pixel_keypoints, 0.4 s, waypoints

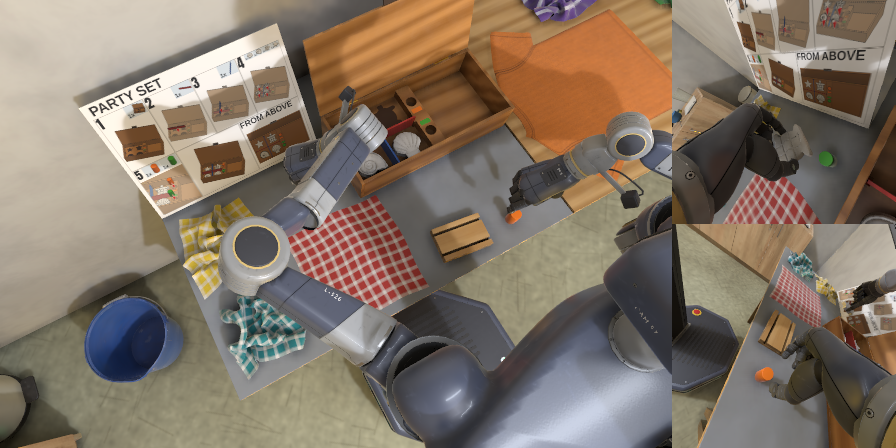R 411 -40 914, 1 32 95, -95 30 -9, 28, tips 15 17 125, 15 77 125, 6 44 74, -10 40 66, -22 39 60. L -65 -114 930, 1 32 95, 100 3 -2, 29, tips 15 -16 125, 15 -75 125, 6 -45 63, -10 -43 56, -22 -42 51. Base. Camera 946, -1 -32 -95

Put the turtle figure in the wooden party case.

R712437500695467500677475500t500499499i500500500m500500500r500500500l500500500 L478371480488418481474408485t501484498i501515498m500500500r500500500l500500500 B500500500
